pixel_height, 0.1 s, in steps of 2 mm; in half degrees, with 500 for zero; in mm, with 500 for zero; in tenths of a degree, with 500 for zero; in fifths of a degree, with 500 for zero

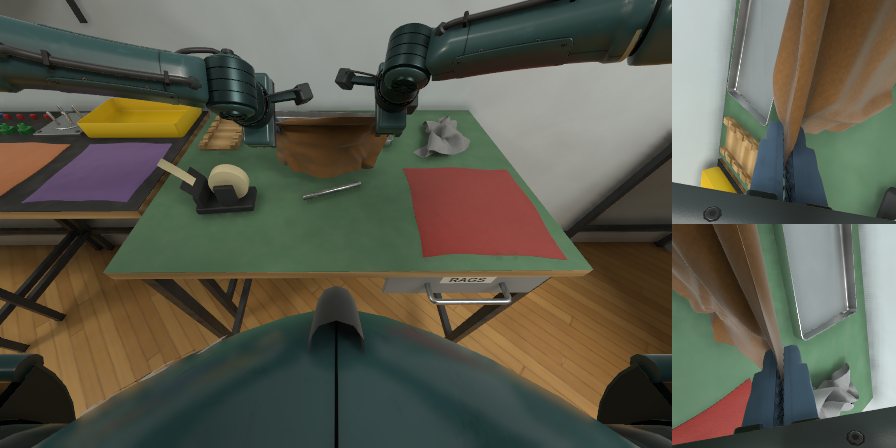R 97 259 506, 1 75 67, 1 -67 75, 3. L -133 258 491, 1 64 77, -1 77 -64, 4. Base. Head 0 50. Camera 1226, 0 77 64, 100 0 0

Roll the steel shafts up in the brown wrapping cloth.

R380122484500500500501 L272124484500499500496 E501500
